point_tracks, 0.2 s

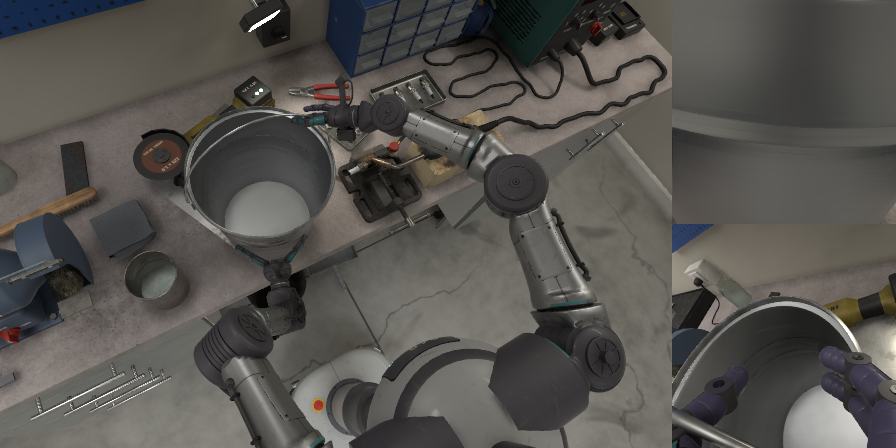R -60 -196 754, -90 -11 42, 41 -48 77, 36, tips 0 -24 97, 8 23 97, -8 24 97. L -135 31 869, -22 -88 42, 97 -15 18, 83, tips 0 69 83, 8 -71 81, -8 -69 84. Camera 947, 11 -37 -92
0: (363.2, 115.5, 0.704)
1: (294.7, 120.0, 0.732)
2: (309.2, 111.5, 0.775)
3: (0.000, -0.024, 0.097)
4: (0.008, 0.023, 0.097)
5: (-0.008, 0.024, 0.097)
10: (280.3, 291.7, 0.818)
11: (295.3, 233.7, 0.878)
12: (246.4, 241.5, 0.859)
13: (0.000, 0.069, 0.083)
14: (0.008, -0.071, 0.081)
15: (-0.008, -0.069, 0.084)

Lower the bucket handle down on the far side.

0: (365.6, 117.4, 0.727)
1: (298.7, 116.1, 0.752)
2: (312.9, 112.4, 0.798)
4: (0.008, 0.024, 0.097)
10: (280.3, 291.3, 0.818)
11: (295.3, 233.3, 0.878)
12: (246.4, 241.2, 0.860)
13: (0.000, 0.068, 0.084)
14: (0.008, -0.070, 0.083)
15: (-0.008, -0.068, 0.085)
